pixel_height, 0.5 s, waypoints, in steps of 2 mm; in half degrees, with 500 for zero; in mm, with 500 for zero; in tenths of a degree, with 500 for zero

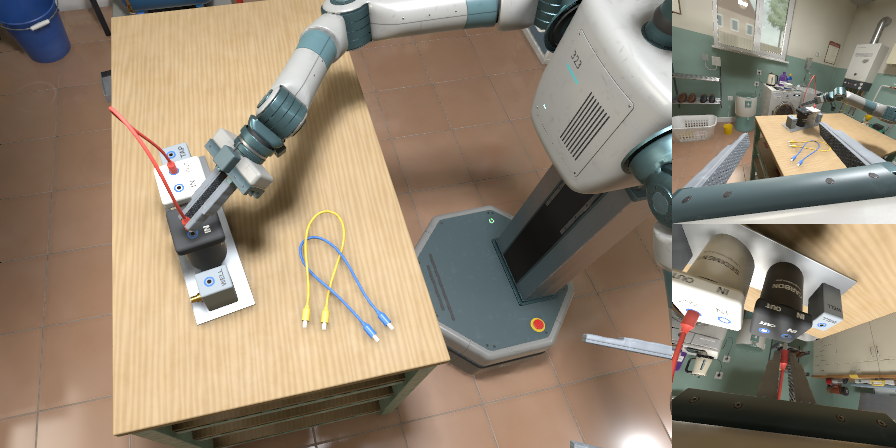R -238 788 436, -65 56 -52, 62 -1 -79, 14. L 356 654 111, -94 21 26, 19 -32 93, 128. Base. Camera 1802, 3 88 48, 100 -4 0

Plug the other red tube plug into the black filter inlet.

R191221502500500501486 L587392574500500500500 B500500500
